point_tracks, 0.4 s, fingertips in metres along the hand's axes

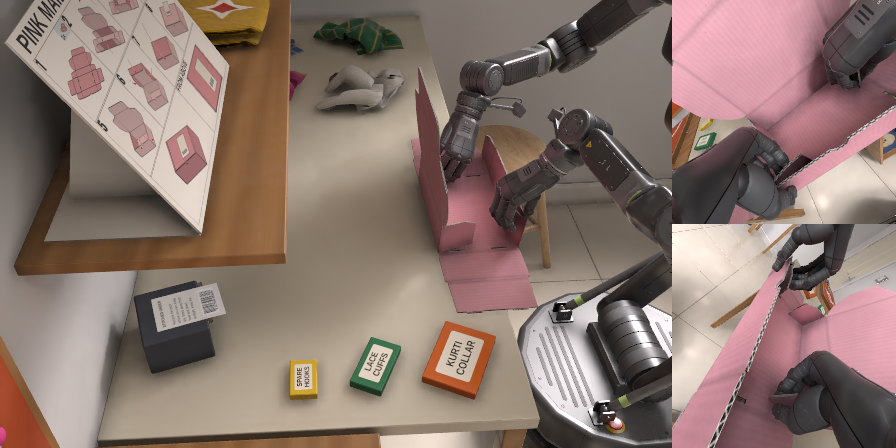R 242 -103 1520, -33 68 65, -15 64 -75, 0, tips 14 36 124, 21 49 123, 5 50 124, -12 50 122, -27 50 109. L 348 -14 1361, 8 75 66, 99 -10 0, 16, tips 13 -29 124, 21 -58 124, 4 -62 124, -13 -58 121, -28 -60 109. Base. Camera 1750, -2 -75 -66
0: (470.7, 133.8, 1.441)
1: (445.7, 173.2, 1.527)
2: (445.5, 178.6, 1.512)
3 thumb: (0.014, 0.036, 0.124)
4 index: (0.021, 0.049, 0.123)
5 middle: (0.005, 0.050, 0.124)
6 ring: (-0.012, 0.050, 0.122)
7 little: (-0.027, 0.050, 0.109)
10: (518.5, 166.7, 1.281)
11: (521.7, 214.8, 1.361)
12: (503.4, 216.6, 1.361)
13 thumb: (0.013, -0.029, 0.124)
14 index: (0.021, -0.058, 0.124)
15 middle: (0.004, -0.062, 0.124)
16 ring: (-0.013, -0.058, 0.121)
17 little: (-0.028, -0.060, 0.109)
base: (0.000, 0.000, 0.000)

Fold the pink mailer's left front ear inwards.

0: (469.8, 139.3, 1.453)
1: (445.8, 177.8, 1.540)
2: (445.5, 183.4, 1.525)
3 thumb: (0.017, 0.051, 0.120)
4 index: (0.021, 0.048, 0.123)
5 middle: (0.005, 0.049, 0.123)
6 ring: (-0.013, 0.049, 0.120)
10: (518.6, 166.2, 1.283)
11: (517.6, 214.6, 1.362)
12: (507.4, 215.7, 1.362)
13 thumb: (0.016, -0.039, 0.122)
14 index: (0.021, -0.053, 0.123)
15 middle: (0.004, -0.059, 0.124)
16 ring: (-0.013, -0.054, 0.121)
17 little: (-0.028, -0.056, 0.109)
